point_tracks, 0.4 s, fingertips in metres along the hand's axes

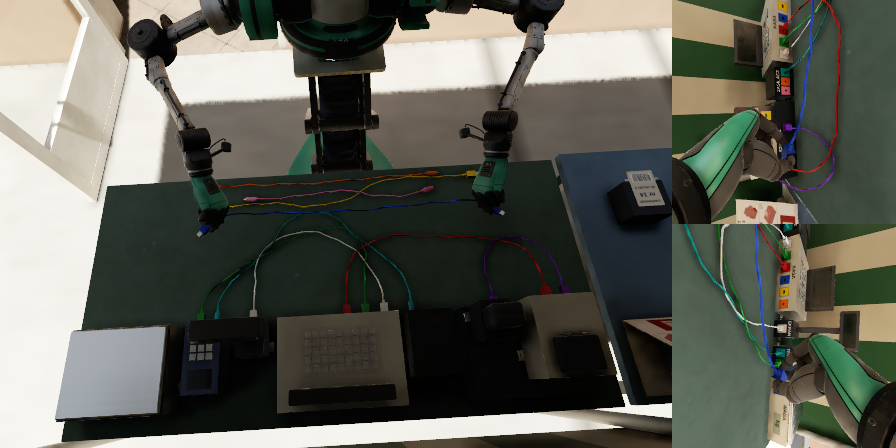R -336 0 1029, -42 74 53, 76 61 -25, 6, tips 15 33 125, 15 62 127, 7 45 64, -10 42 57, -22 42 52. L 415 -47 1036, 50 68 54, 66 -70 28, 6, tips 15 -32 124, 15 -62 126, 7 -45 64, -10 -42 58, -21 -41 52. Base. Camera 1099, -2 -37 -93
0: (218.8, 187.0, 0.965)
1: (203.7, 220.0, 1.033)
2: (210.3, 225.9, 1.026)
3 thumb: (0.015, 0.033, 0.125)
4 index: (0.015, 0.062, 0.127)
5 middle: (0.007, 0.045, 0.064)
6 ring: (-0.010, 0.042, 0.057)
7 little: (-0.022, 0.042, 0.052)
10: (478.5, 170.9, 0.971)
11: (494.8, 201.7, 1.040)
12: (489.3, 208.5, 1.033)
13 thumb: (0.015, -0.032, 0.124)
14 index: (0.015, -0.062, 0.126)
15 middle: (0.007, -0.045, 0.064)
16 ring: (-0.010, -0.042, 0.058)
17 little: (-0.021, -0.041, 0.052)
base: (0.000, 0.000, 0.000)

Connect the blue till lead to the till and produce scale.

0: (218.5, 187.2, 0.966)
1: (204.3, 220.8, 1.032)
2: (209.4, 225.4, 1.027)
3 thumb: (0.015, 0.042, 0.122)
4 index: (0.017, 0.052, 0.123)
6 ring: (-0.010, 0.043, 0.057)
7 little: (-0.021, 0.041, 0.051)
10: (478.3, 171.0, 0.971)
11: (494.0, 202.6, 1.039)
12: (489.8, 207.8, 1.033)
13 thumb: (0.015, -0.040, 0.122)
14 index: (0.017, -0.053, 0.123)
16 ring: (-0.010, -0.043, 0.057)
base: (0.042, -0.116, 0.000)
